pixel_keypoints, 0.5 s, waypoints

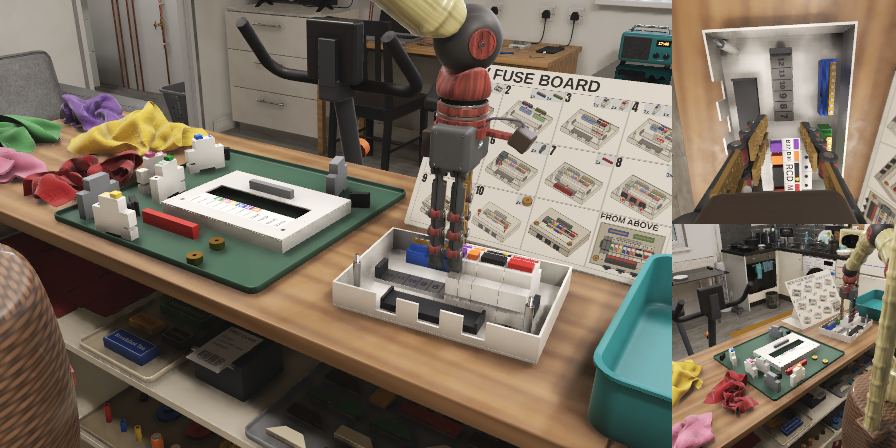R 160 32 889, 1 91 41, 49 -36 80, 44. Base. Camera 480, 0 -91 -42

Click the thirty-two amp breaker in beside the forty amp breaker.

R621411500608545508620524495 B500500500
